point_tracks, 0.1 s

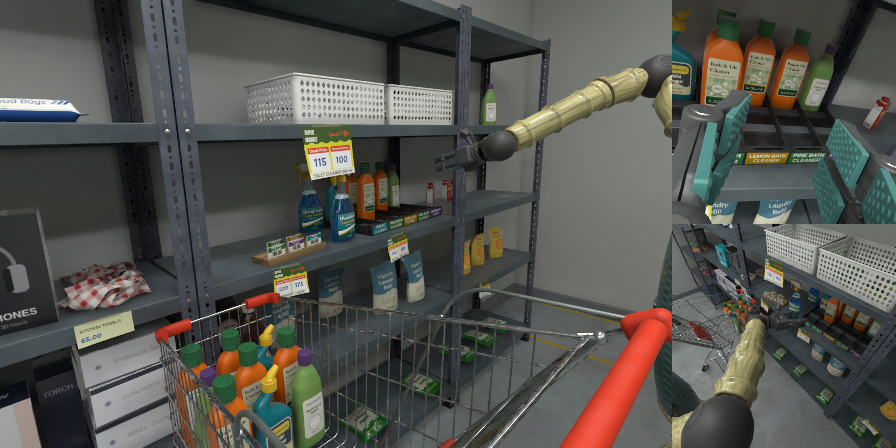R 380 -209 1301, -40 7 92, 91 -12 40, 57. Base. Camera 709, -4 -98 -21
0: (471.0, 154.1, 1.191)
1: (436.8, 162.9, 1.285)
2: (454.4, 161.6, 1.316)
base: (0.000, 0.000, 0.000)

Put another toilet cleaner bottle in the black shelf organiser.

0: (473.8, 154.0, 1.182)
1: (439.7, 163.2, 1.279)
2: (457.8, 161.9, 1.308)
